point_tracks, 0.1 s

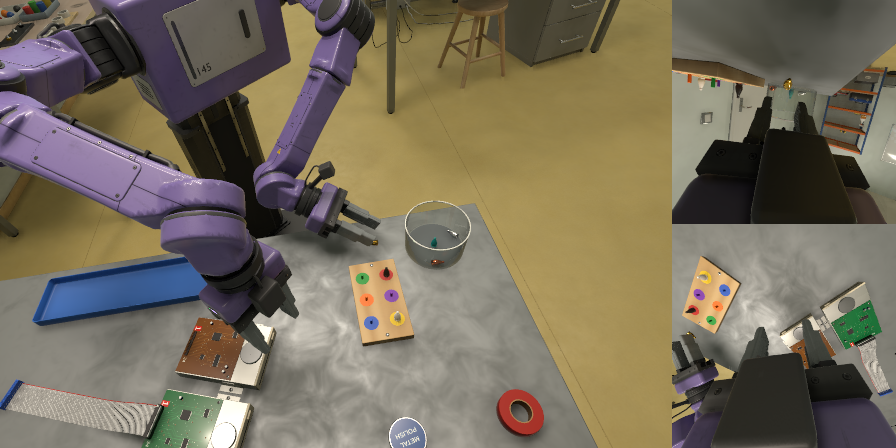R -85 139 523, 22 69 69, -58 66 -47, 50. L 69 13 763, 90 43 10, 30 -75 59, 34. Camera 643, -10 -64 -76
0: (238.6, 271.7, 0.439)
1: (289.2, 304.6, 0.539)
2: (255.5, 344.8, 0.506)
10: (315.2, 203.7, 0.752)
11: (372.5, 219.7, 0.779)
12: (365.9, 240.2, 0.747)

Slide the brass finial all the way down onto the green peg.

0: (238.6, 271.6, 0.439)
1: (289.3, 304.5, 0.539)
2: (255.5, 344.7, 0.506)
10: (315.3, 205.9, 0.755)
11: (371.7, 223.6, 0.779)
12: (366.8, 239.5, 0.755)
